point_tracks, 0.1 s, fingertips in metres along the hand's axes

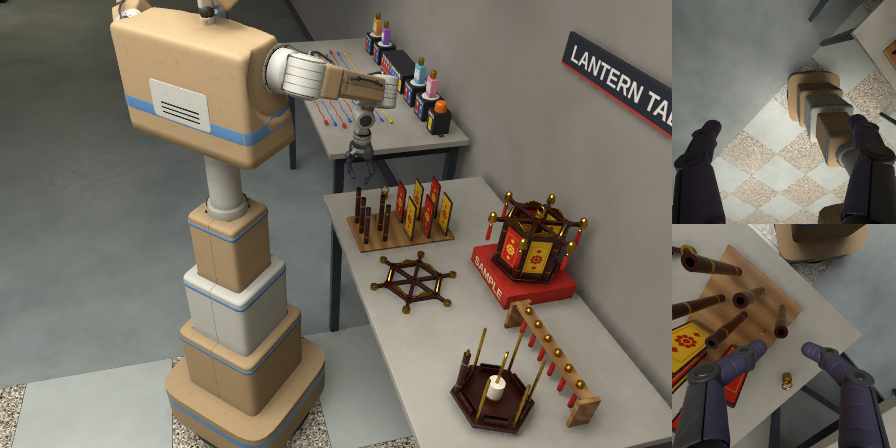R 82 -160 1878, -3 79 62, -78 -40 48, 35, tips 0 -26 146, 0 26 146. L -388 -593 1810, -3 79 62, 86 33 -39, 126, tips 0 75 146, 0 -74 147. Base. Camera 1231, 2 -79 -62
0: (360.6, 146.7, 1.804)
1: (365.0, 179.9, 1.865)
2: (352.3, 174.1, 1.891)
3 thumb: (0.000, -0.026, 0.146)
4 index: (0.000, 0.026, 0.146)
10: (214.9, 8.7, 1.736)
11: (236.1, 50.3, 1.781)
12: (202.3, 41.3, 1.839)
13 thumb: (0.000, 0.075, 0.146)
14 index: (0.000, -0.074, 0.147)
base: (0.000, 0.000, 0.000)

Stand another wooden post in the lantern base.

0: (360.3, 149.8, 1.807)
1: (364.8, 182.7, 1.868)
2: (352.1, 176.9, 1.894)
10: (214.9, 8.7, 1.736)
11: (236.1, 50.2, 1.781)
12: (202.3, 41.3, 1.838)
